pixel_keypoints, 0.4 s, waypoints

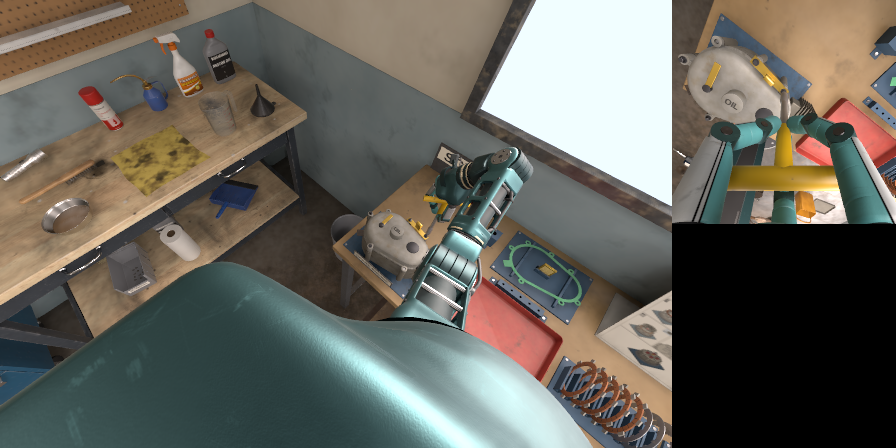R 293 -33 773, 0 52 86, 77 55 -33, 8, tips 0 -12 151, 10 6 151, -10 6 151. Base. Camera 900, 0 -52 -86

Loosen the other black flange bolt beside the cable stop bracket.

R614416478592452488604468475t500525484i469482474m532482473 B500500500
